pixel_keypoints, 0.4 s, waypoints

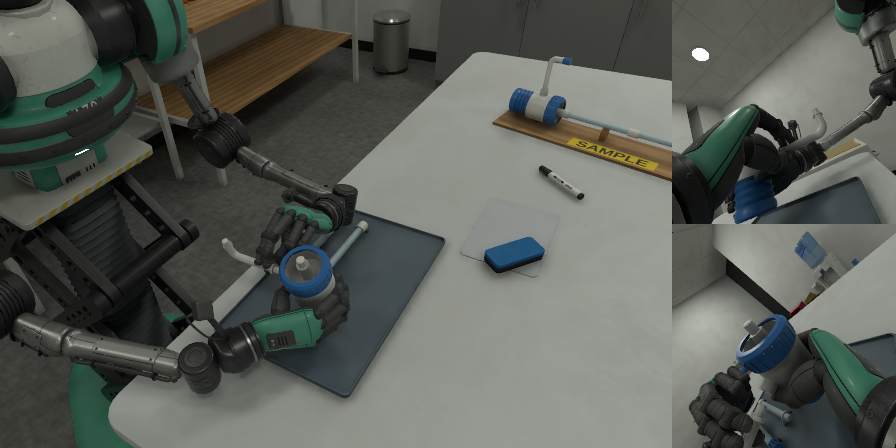R -25 87 799, 36 -61 71, 93 15 -35, 43, tips 15 17 123, 22 75 124, 4 74 124, -12 79 121, -27 83 108. L -109 60 809, -45 80 -39, 20 52 83, 6, tips 15 -33 125, 25 -53 126, 8 -55 125, -10 -43 56, -22 -41 51. Base. Camera 667, -4 -78 -63

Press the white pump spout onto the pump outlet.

R451666500470576497498584503t503546484i498475495m501485494r500492500l499496501 L467470498431560494427551501t507469486i495514494m497514492r500500500l501501501 B500500500
